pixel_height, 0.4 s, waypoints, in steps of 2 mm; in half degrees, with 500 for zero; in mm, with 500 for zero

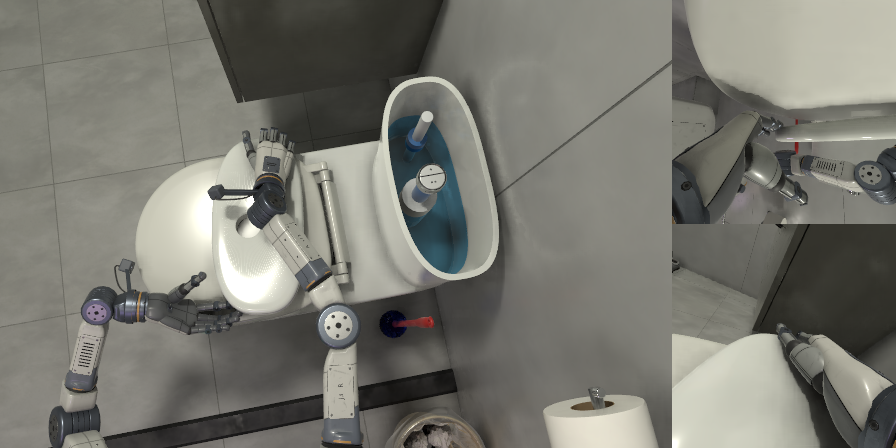R -138 1166 372, -14 96 25, 15 -23 96, 0, tips 64 96 80, 24 83 107, 5 84 111, -13 78 105, -32 69 91. L -210 1062 67, 89 -32 32, -44 -77 46, 96, tips 15 12 123, 21 -107 124, 2 -111 124, -13 -107 122, -28 -104 102. Camera 1583, 2 98 19, 100 -2 0

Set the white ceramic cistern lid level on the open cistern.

R259157225506506497500t502495505i499489493m499500500r500499501l499499499 L217288265503496498496t500500500i501510503m507514503
